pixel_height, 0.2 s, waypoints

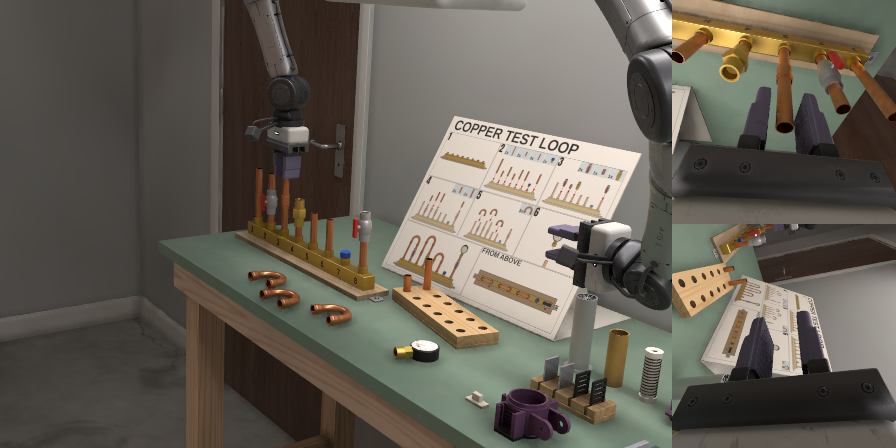R 354 353 1257, -57 1 82, 0 -100 1, 27. L -92 397 1900, 0 100 0, -56 0 83, 27. Base. Camera 586, 1 26 97, 100 -5 0

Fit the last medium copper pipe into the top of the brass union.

R560241233 L286158217500500500500 B500500500
